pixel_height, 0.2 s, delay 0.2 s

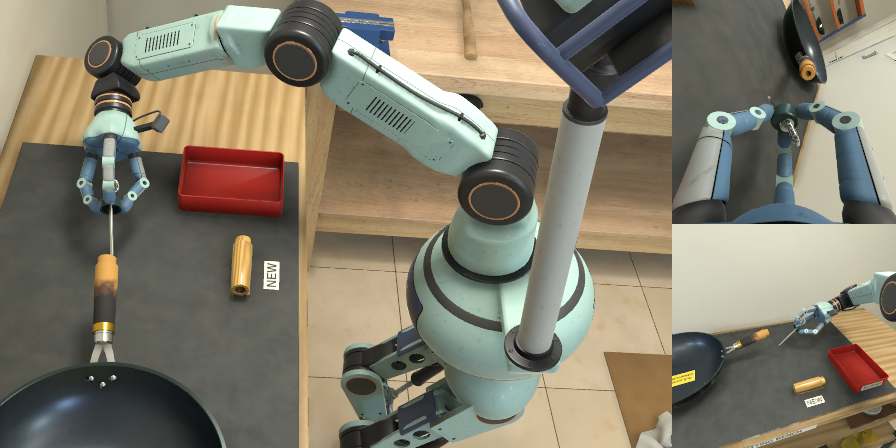R -227 985 959, 12 35 -93, -84 -46 -28, 28, tips 0 -22 146, 21 12 146, -17 11 147. Base. Camera 1102, 9 72 69, 99 -13 0

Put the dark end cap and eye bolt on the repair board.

R112221065518499502485t500510496i487494495m514492493 B500500500
